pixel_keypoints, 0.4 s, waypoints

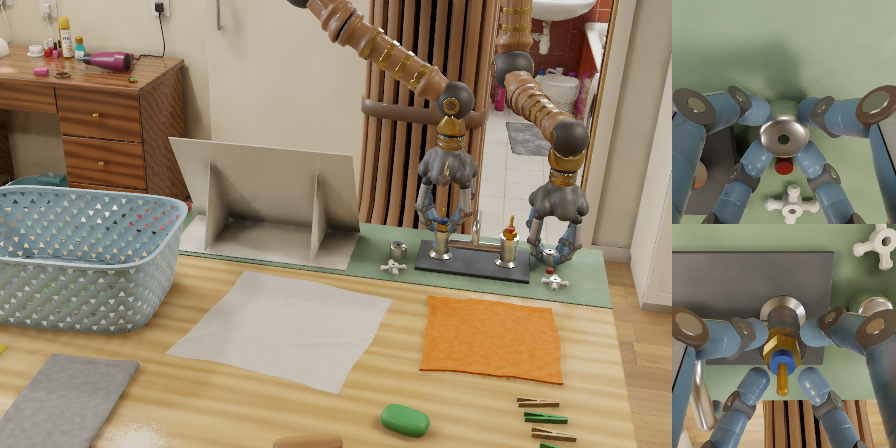R 244 -8 1834, -3 90 44, -54 -38 75, 42, tips 0 -31 179, 31 0 179, 0 31 179, -31 0 179. L 496 67 1865, -3 90 44, 84 -22 50, 34, tips 0 28 178, 28 0 179, 1 -25 178, -25 0 178. Base. Camera 899, 2 -90 -44

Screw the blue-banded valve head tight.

R610421499620498504592488495i500500500m500500500r500500500 L719472500718538498706545502t502488495i484498492m499518491r521501488 B500500500
